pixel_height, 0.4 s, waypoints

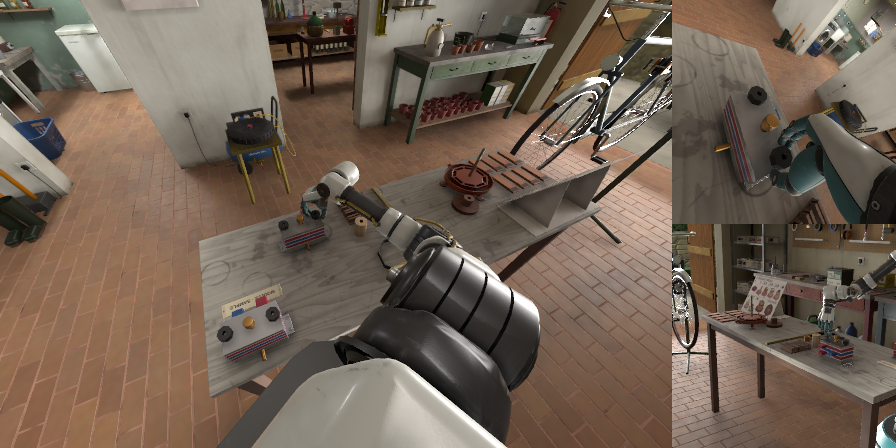R -75 609 577, 2 100 2, -91 1 42, 39, tips 14 20 124, 24 74 125, 7 73 125, -10 40 66, -21 39 59. Base. Head -50 49. Camera 729, 0 75 66, 100 0 0

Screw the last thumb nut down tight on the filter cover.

R314213120498416500498t501502500i500498500m500498500r500500500l501500500 B500500500 E500500
